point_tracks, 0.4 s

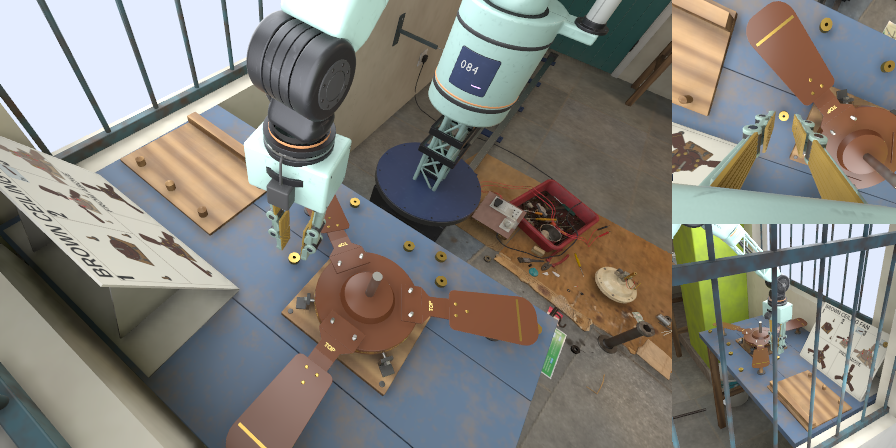R -75 32 634, -12 58 81, 91 38 -14, 36. Camera 610, 12 -58 -81
0: (296.0, 199.0, 0.537)
1: (280.8, 234.5, 0.638)
2: (308.1, 246.3, 0.630)

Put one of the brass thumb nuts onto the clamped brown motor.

0: (295.6, 204.6, 0.548)
1: (280.0, 239.7, 0.648)
2: (307.9, 249.5, 0.642)
